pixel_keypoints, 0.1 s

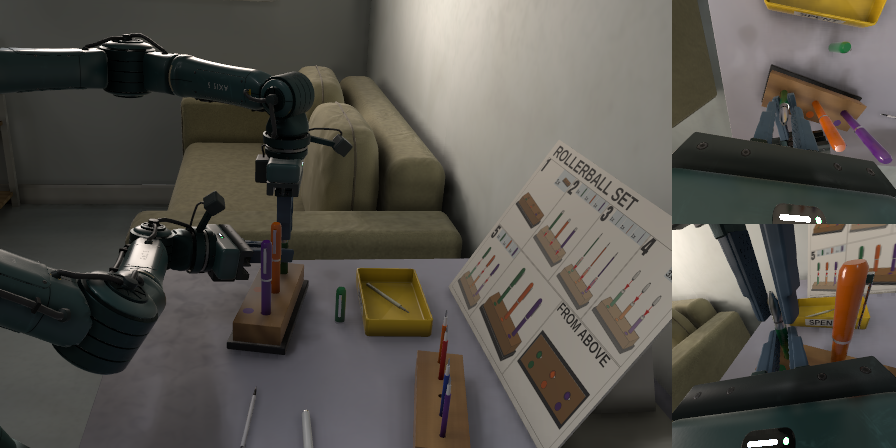R -84 45 1087, 87 4 48, 44 35 -83, 13. L -80 6 1072, -5 92 39, -2 39 -92, 23. Base. Camera 548, 5 -92 -39

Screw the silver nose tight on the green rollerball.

R374538500443537495448545504 L450393500450511500446495499 B500500500
